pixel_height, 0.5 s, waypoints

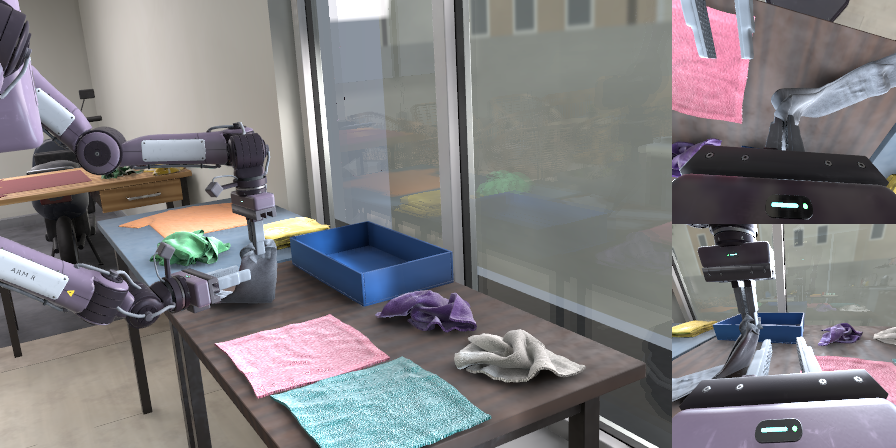R -227 408 1264, 78 -1 63, 63 -4 -78, 36. L -198 390 1376, 0 100 0, -57 0 82, 4. Base. Camera 544, -2 25 97, 100 8 0

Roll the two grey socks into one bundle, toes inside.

R229267134503500502503 L261241165500492500496 B500500500
